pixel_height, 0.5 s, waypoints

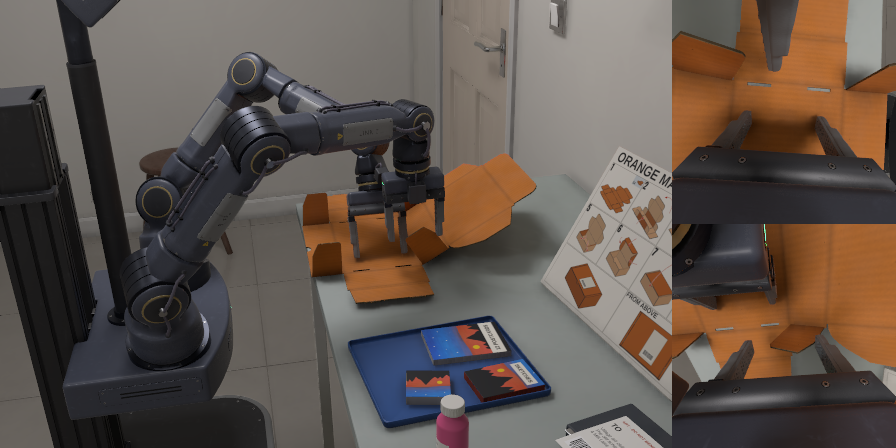R 115 654 1378, 3 100 0, 99 -3 11, 82. L 48 716 1429, 5 90 -44, -99 0 -11, 85. Base. Camera 733, -2 42 91, 100 6 0

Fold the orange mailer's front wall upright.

R385234074500501502498 L379255003502499500499 B500500500
